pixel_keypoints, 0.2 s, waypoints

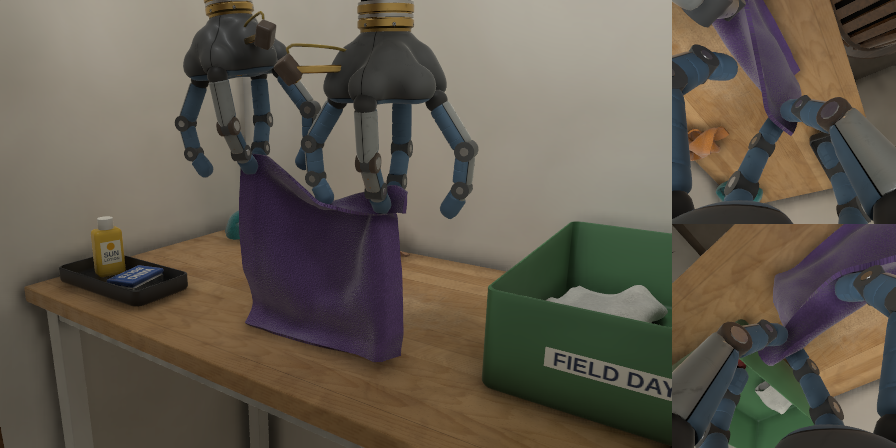R 56 -31 646, 2 96 28, 43 -26 87, 4, tips 0 -8 178, 75 0 179, -3 15 179, -75 0 179. L -110 -84 740, 11 97 23, -30 25 -92, 2, tips 0 9 178, 70 0 179, -1 -13 179, -70 0 179. Base. Camera 339, 0 -97 -25

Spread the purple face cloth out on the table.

R550332563544484555550481548t500505497i500500500m503494497r499500500 L415296561421429554427427547t500494496i500500500m502507496r500500500 B500500500
